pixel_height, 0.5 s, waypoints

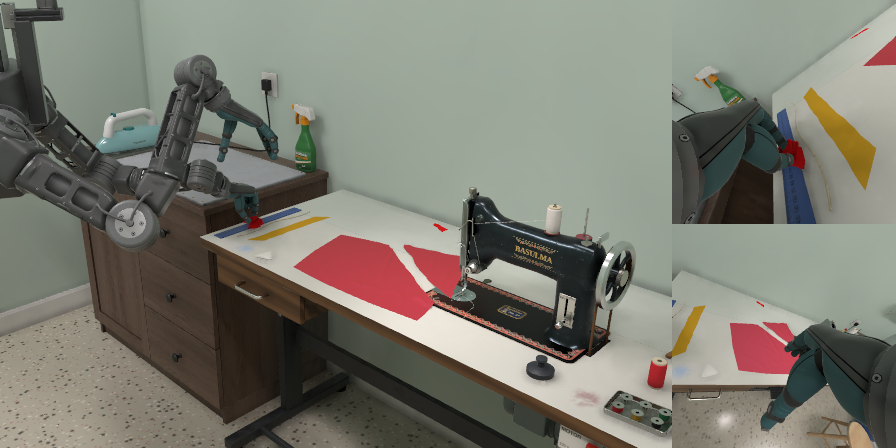R -207 473 1590, 0 100 0, 96 0 29, 96, tips 15 -12 123, 21 106 124, 4 106 125, -13 107 122. L -251 770 1952, 18 96 20, -66 26 -70, 0, tips 15 -36 124, 16 -57 126, 6 -43 75, -10 -40 66. Base. Camera 801, 0 38 93, 100 0 0

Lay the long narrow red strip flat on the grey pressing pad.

R246154328t500500500 L248217029498500502500t500491500i501510498m500500500r500500500 B500500500
